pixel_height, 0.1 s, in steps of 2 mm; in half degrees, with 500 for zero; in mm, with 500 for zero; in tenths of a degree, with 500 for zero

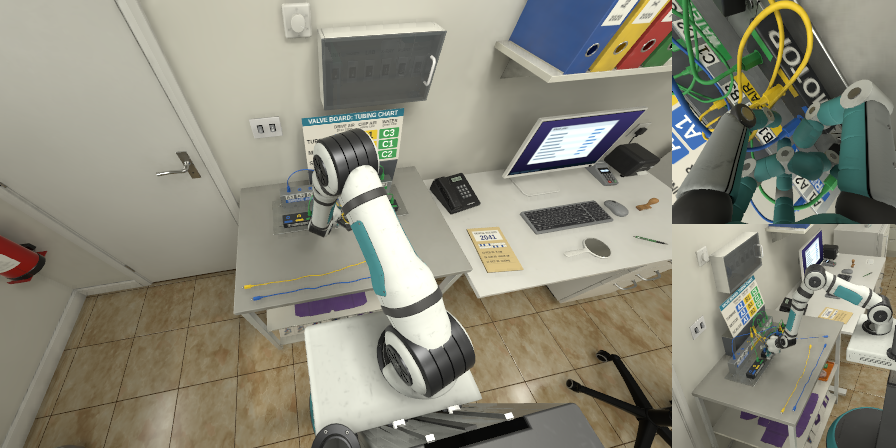R -16 819 685, 14 60 79, -98 17 5, 28, tips 0 -18 145, 26 -8 108, 16 21 108, -12 17 147, 20 7 93. Base. Camera 1732, 0 81 59, 100 0 0

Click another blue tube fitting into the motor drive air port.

R331207457499499500501t500499500i500500500m500500500r500500500l499500501 B500500500
